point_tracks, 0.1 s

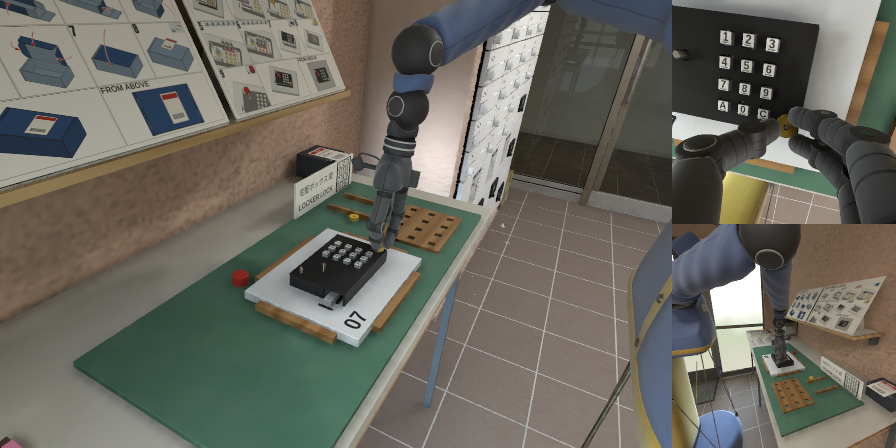R 88 30 897, -16 92 35, 39 -27 88, 7, tips 0 -14 175, 15 13 177, -15 16 177. Base. Camera 522, 6 -89 -46
0: (390.6, 181.4, 0.855)
1: (376.5, 239.9, 0.885)
2: (380.5, 236.0, 0.909)
3: (0.000, -0.014, 0.175)
4: (0.015, 0.013, 0.177)
5: (-0.015, 0.016, 0.177)
base: (0.000, 0.000, 0.000)

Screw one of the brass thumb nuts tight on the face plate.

0: (390.2, 182.1, 0.855)
1: (374.0, 239.5, 0.888)
2: (382.0, 237.6, 0.905)
3: (0.000, -0.013, 0.175)
4: (0.015, 0.014, 0.177)
5: (-0.015, 0.014, 0.177)
